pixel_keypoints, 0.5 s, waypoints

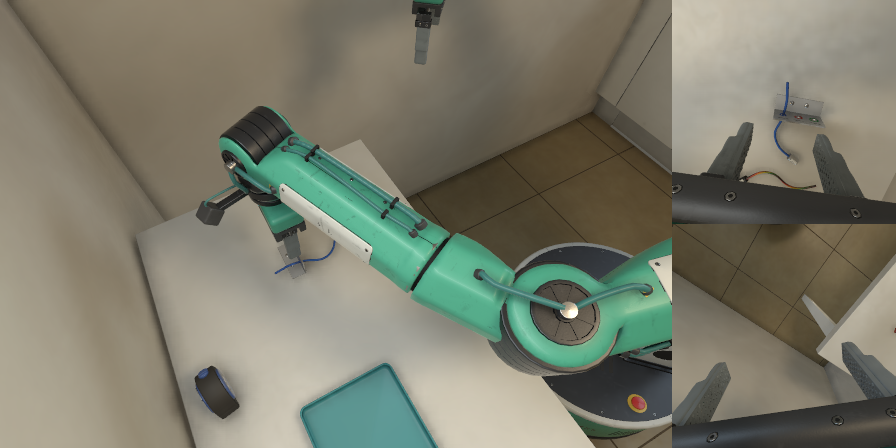R 168 -342 793, 7 55 84, -31 81 -50, 110. L -83 18 703, 6 55 83, -45 -73 51, 60. Camera 718, -7 -55 -83

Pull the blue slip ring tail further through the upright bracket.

R598129500597190500583252500 L437439493441482495460537494
